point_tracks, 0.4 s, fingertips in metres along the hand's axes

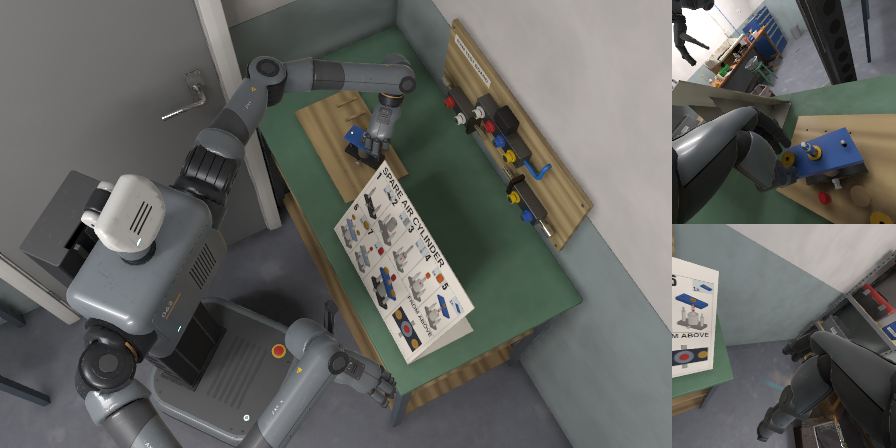R 59 319 1442, 4 40 91, 91 36 -20, 96, tips 17 -13 122, 29 106 124, 6 107 125, -18 107 121. L 111 -222 1876, 5 40 92, 33 -87 36, 29, tips 17 -24 123, 26 -69 125, 6 -69 124, -13 -41 66. Camera 1745, -4 -40 -91
0: (363.1, 363.3, 1.332)
1: (337.8, 364.7, 1.454)
2: (388.8, 387.1, 1.431)
3 thumb: (0.017, -0.013, 0.122)
4 index: (0.029, 0.106, 0.124)
5 middle: (0.006, 0.107, 0.125)
6 ring: (-0.018, 0.107, 0.121)
10: (376.1, 117.7, 1.766)
11: (378.8, 133.9, 1.885)
12: (373.1, 148.9, 1.868)
13 thumb: (0.017, -0.024, 0.123)
14 index: (0.026, -0.069, 0.125)
15 middle: (0.006, -0.069, 0.124)
16 ring: (-0.013, -0.041, 0.066)

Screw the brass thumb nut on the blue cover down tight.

0: (362.9, 363.1, 1.333)
1: (337.6, 364.5, 1.454)
2: (388.6, 386.9, 1.431)
10: (375.8, 118.3, 1.767)
11: (374.9, 134.1, 1.887)
12: (376.4, 149.7, 1.867)
14 index: (0.025, -0.070, 0.125)
